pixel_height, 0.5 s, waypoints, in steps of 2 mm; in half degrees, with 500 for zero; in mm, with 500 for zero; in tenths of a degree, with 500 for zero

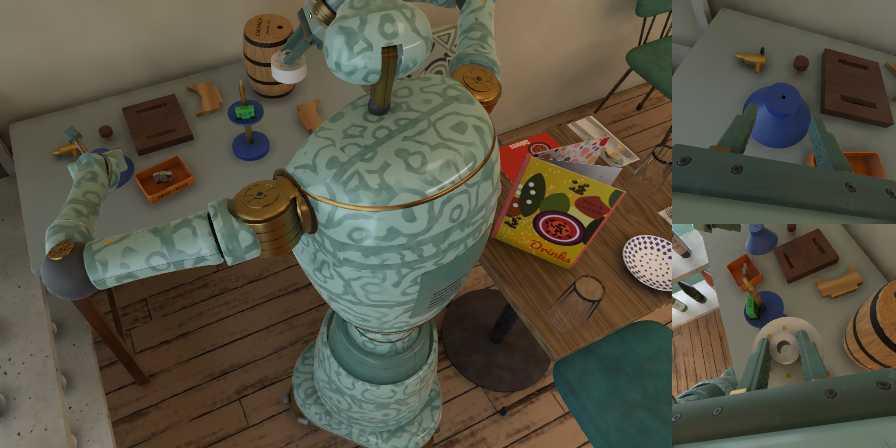R -102 787 1082, -68 71 -17, -24 1 97, 31. L -540 927 860, -36 59 72, 90 1 44, 60. Base. Camera 1850, 1 81 59, 100 -2 0

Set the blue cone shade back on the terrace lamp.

R273050543500500500469 L099158449500500500523 B500500500
